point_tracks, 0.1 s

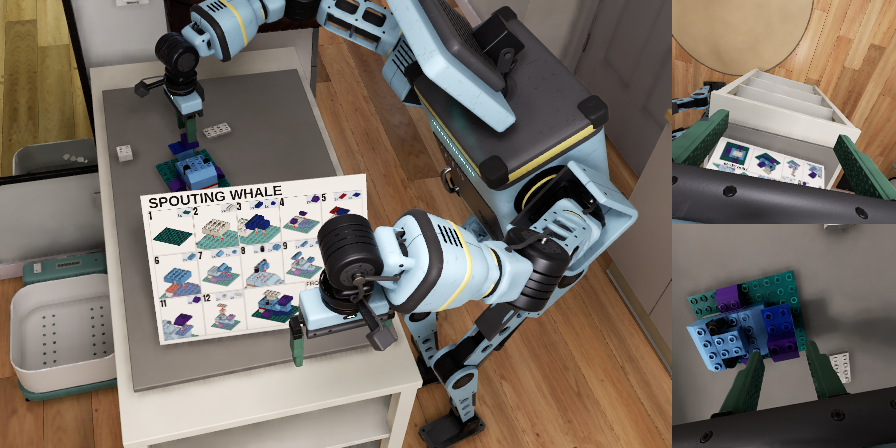R -339 -214 1743, -5 66 75, -51 -66 56, 43. L 4 173 1079, -6 67 74, -95 19 -25, 110. Base. Camera 1296, 6 -67 -74
0: (180.5, 86.9, 1.654)
1: (191.5, 137.2, 1.726)
2: (180.5, 120.8, 1.761)
10: (344.0, 294.7, 0.990)
11: (293.6, 356.2, 1.063)
12: (381.4, 335.4, 1.095)
base: (0.000, 0.000, 0.000)

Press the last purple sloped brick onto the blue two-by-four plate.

0: (180.0, 81.9, 1.643)
1: (191.1, 132.7, 1.715)
2: (180.0, 116.2, 1.750)
10: (343.9, 295.1, 0.990)
11: (293.5, 356.6, 1.063)
12: (381.3, 335.7, 1.095)
